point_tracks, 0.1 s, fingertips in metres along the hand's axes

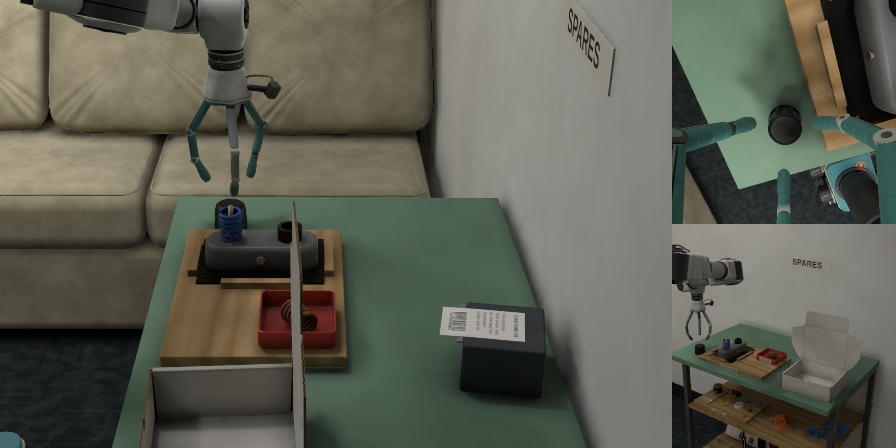R -183 -79 1911, -1 90 44, -73 29 -61, 74, tips 0 -43 199, 38 21 200, -37 21 200. Base. Camera 862, 1 -90 -44
0: (227.1, 112.0, 1.858)
1: (250.4, 170.3, 1.940)
2: (207.6, 184.8, 1.882)
3 thumb: (0.000, -0.043, 0.199)
4 index: (0.038, 0.021, 0.200)
5 middle: (-0.037, 0.021, 0.200)
base: (0.000, 0.000, 0.000)

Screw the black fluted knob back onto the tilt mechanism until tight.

0: (227.2, 128.8, 1.871)
1: (247.6, 185.1, 1.957)
2: (210.4, 202.2, 1.890)
4 index: (0.038, 0.022, 0.200)
5 middle: (-0.038, 0.022, 0.200)
